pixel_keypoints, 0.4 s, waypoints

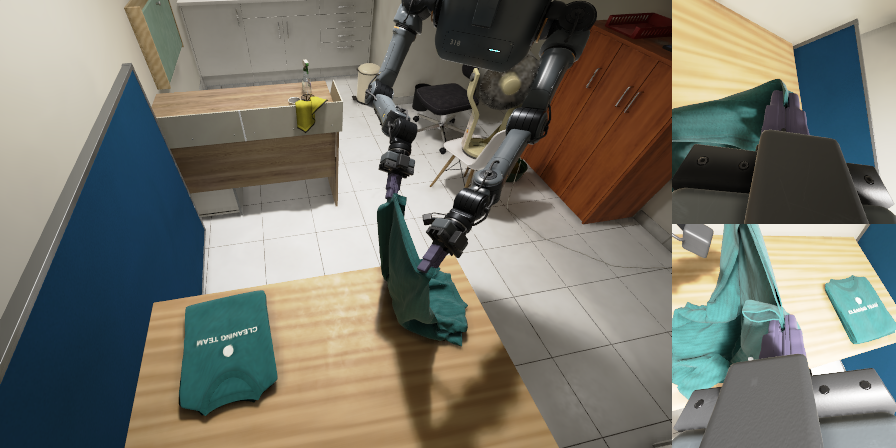R 164 -85 955, -21 96 -19, -93 -25 -28, 4. L 218 109 784, -61 77 -19, -65 -62 -43, 5. Base. Camera 1838, 1 -67 -75

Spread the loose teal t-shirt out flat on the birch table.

R566399502562457501556454504 L620507503592561504596567500 B510490500
